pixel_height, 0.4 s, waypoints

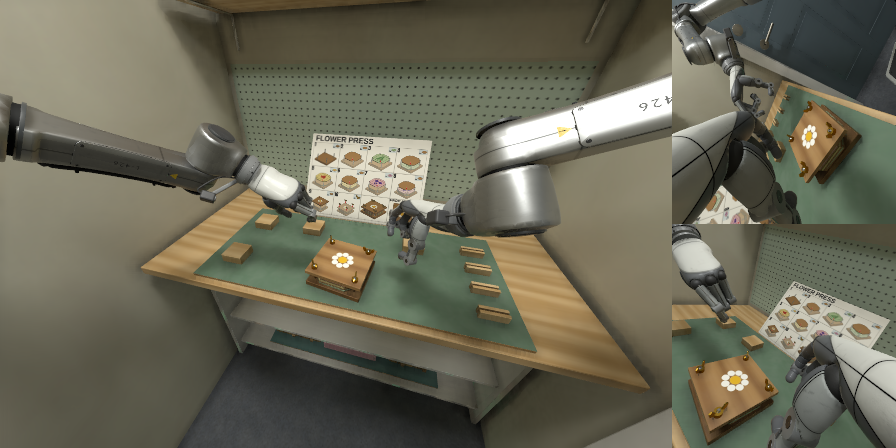R 124 306 374, -32 94 12, -16 -18 97, 30, tips 15 19 122, 16 82 123, 7 47 80, -11 43 71. L -89 300 471, 29 87 40, -89 9 45, 29, tips 15 -19 122, 16 -82 123, 7 -47 80, -11 -43 71. Base. Head 1 34. Camera 456, 0 56 83, 100 0 0

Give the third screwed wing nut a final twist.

R396244152499501498499t500501500i499500500m500500500r500500500 L296217156499500500501t500500500i500500500m500500500r500500500 B500500500
